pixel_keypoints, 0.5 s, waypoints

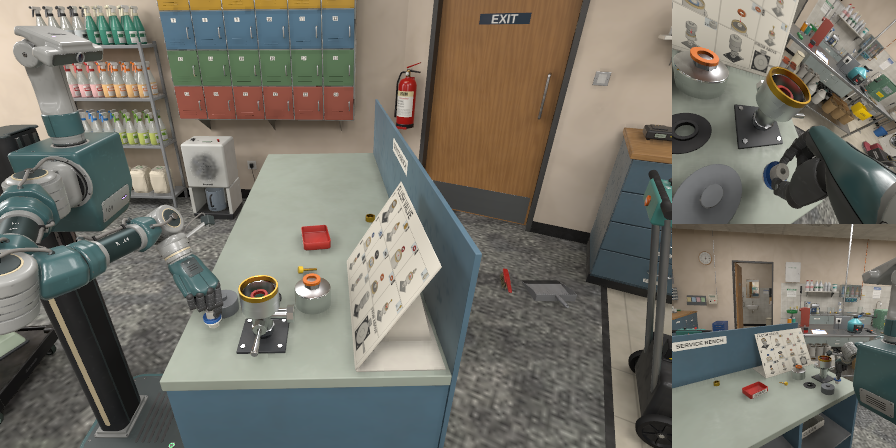R -289 197 872, 3 88 48, 77 29 -57, 9, tips 15 31 124, 15 65 125, 7 45 63, -10 43 56, -22 42 51. Base. Camera 648, -1 -89 -46

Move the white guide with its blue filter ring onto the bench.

R365564502373625499378629505t502510497i502489497m500500500r500499500l500500500 B500499500
